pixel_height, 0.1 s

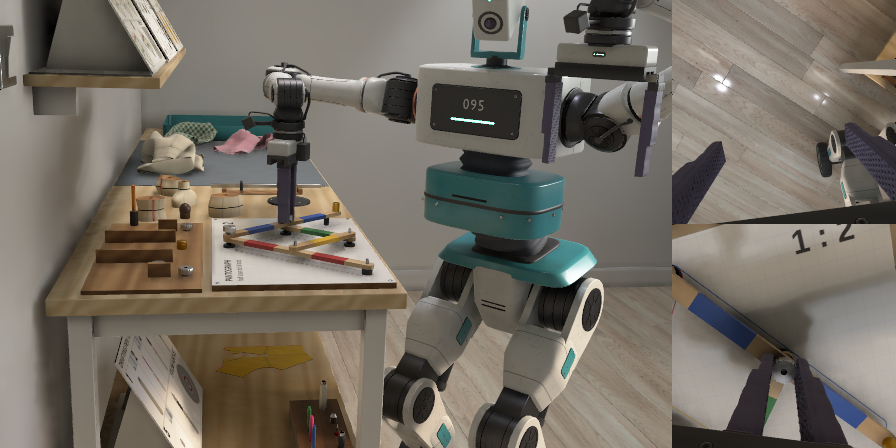R -93 398 1653, 0 100 0, 25 0 97, 23. L 380 179 1142, 0 100 0, -76 0 65, 128. Base. Camera 452, 1 24 97, 100 -3 0

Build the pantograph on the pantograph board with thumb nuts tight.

R285214054500501500477 L593160273 B500500500
